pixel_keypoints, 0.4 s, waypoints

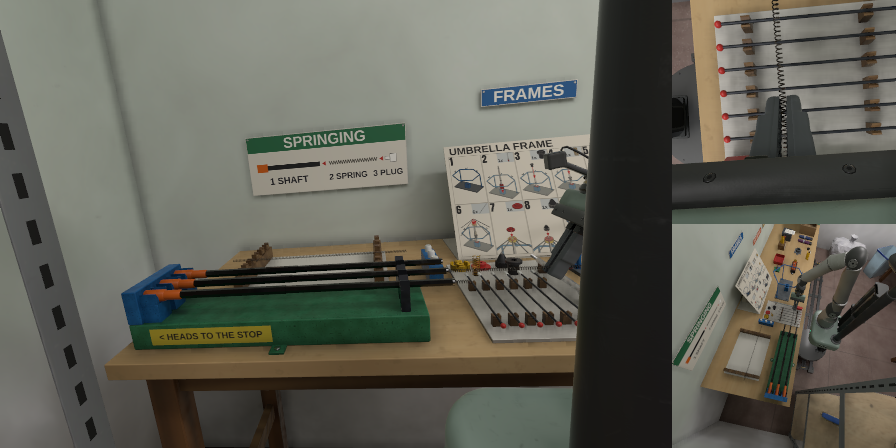R 342 69 542, -40 88 25, 9 -23 97, 4. Camera 289, -9 -97 -22

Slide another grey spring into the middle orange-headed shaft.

R719465512680570516674564507
